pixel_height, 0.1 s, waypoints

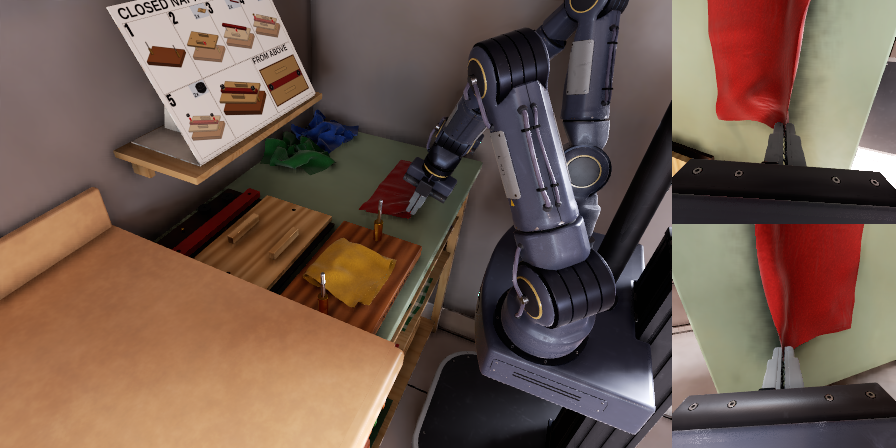R 327 644 1145, -26 94 20, -84 -33 44, 2. L 199 642 900, -28 95 15, 84 32 -44, 2. Base. Camera 680, 1 61 79, 100 -1 0

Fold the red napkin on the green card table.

R448164023500500502498 L416213025501500502499 B500500500
